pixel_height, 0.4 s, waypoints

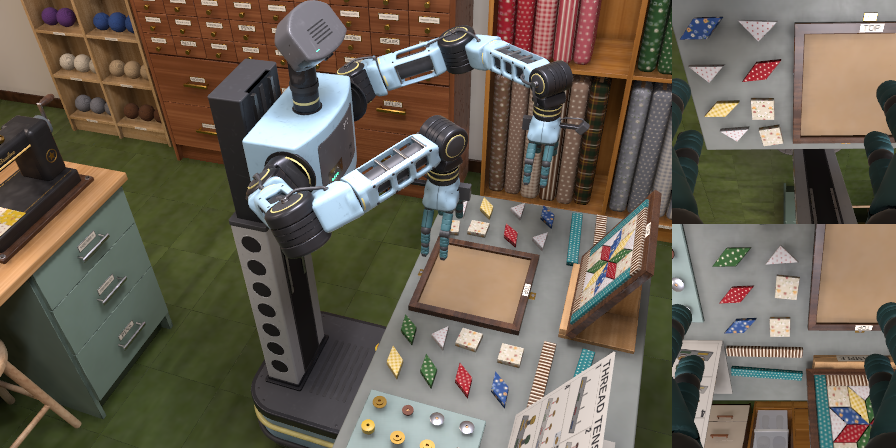R 125 921 1046, 0 100 0, 37 0 93, 110, tips 19 -63 131, 19 63 131, -19 63 131, -19 -63 131. L 381 970 1308, 0 100 0, -40 0 -92, 110, tips 19 63 131, 19 -64 131, -19 -64 131, -19 64 131. Base. Camera 1250, -6 64 76, 100 10 0

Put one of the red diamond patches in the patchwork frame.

R412265292500484500464t500520500i500481500m500481500r500519500 L529186198500543500464t500481498i500519499m500519499r500481499 B500500500
